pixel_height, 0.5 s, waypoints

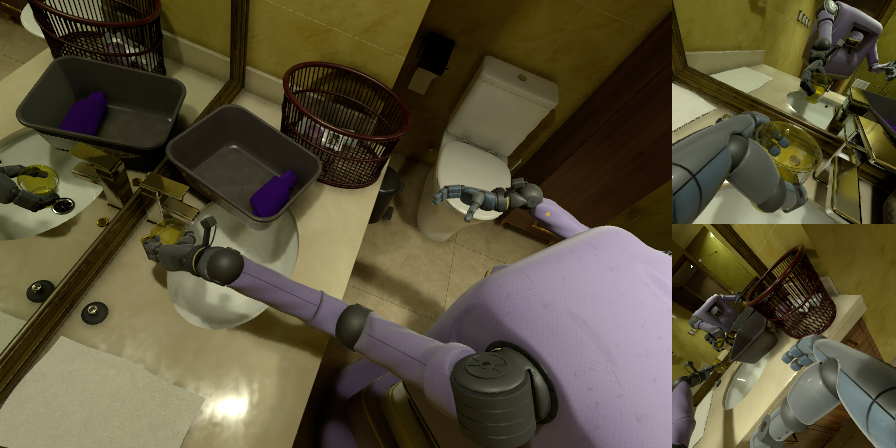R 492 748 589, -77 19 -61, -52 37 77, 83, tips 17 -11 104, 26 92 107, 7 92 107. L -176 825 447, -20 61 77, 92 -17 37, 49, tips 17 -8 105, 26 -73 106, 7 -73 106. Camera 937, 20 82 54, 97 -23 0

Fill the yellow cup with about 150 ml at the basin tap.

R452207189500500500500 L207219131489509468485t502474496i500520495m500511498
